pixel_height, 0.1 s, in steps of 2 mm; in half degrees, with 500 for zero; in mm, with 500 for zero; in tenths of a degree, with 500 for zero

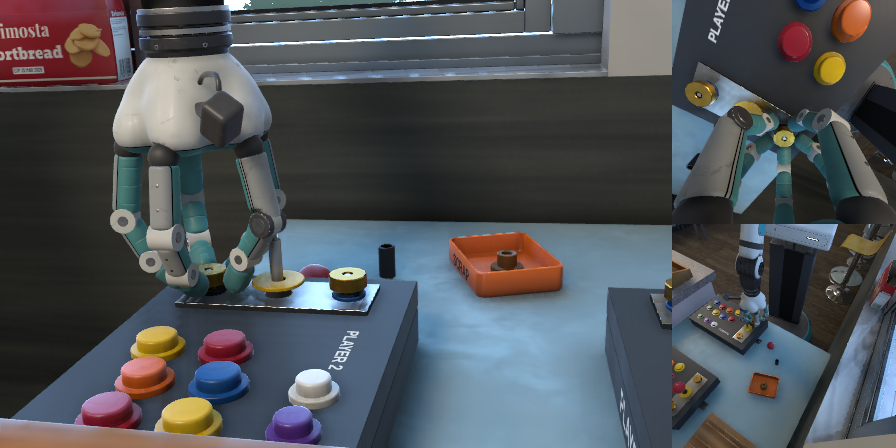R -99 180 517, 0 100 0, -83 0 56, 28, tips 0 -24 145, 20 -7 145, 13 17 145, -12 17 145, -20 -7 145. Base. Camera 1050, -1 28 96, 100 5 0

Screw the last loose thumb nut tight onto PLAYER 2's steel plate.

R208267435500500500476t500521489i473509483m483477482r517477482l527509483 B500500500
